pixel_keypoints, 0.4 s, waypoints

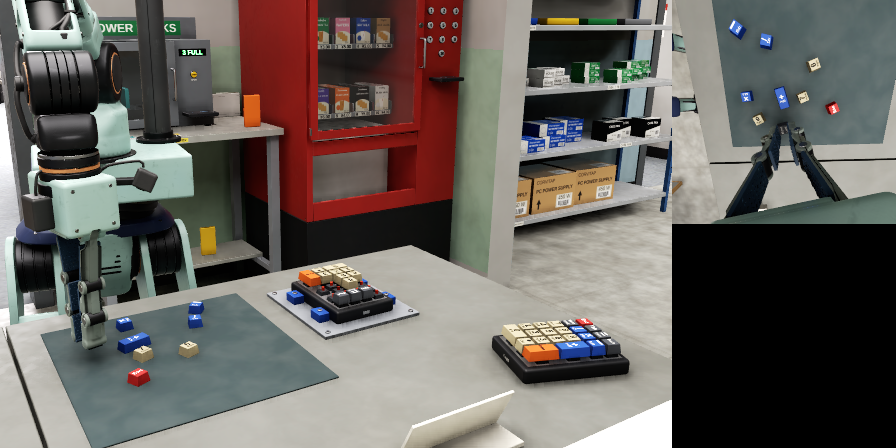R -291 119 806, 0 96 28, 71 20 -68, 15. Camera 385, 0 -96 -28

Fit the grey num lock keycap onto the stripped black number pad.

R289459516297599518298612513
